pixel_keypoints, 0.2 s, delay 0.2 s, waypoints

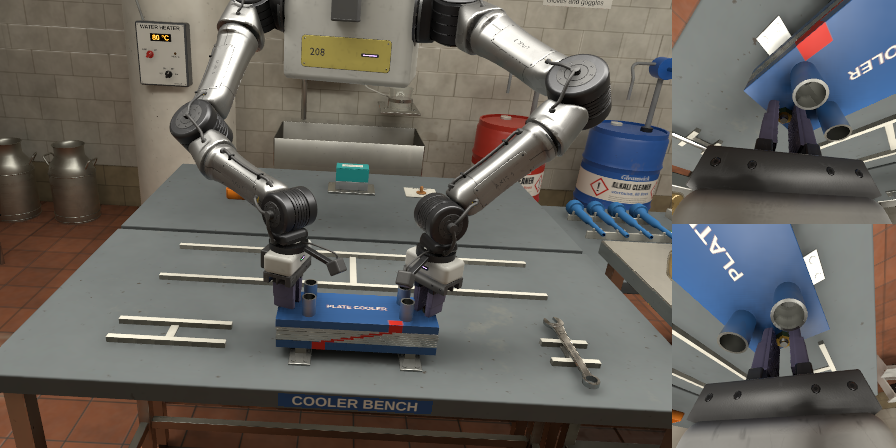R -89 135 979, -5 92 39, -34 35 -87, 16. L 170 149 980, -5 92 39, -65 -33 68, 16. Base. Camera 606, 5 -92 -39

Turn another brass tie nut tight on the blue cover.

R452518500456598505446616495 L599532499581611503600627496 B500500500
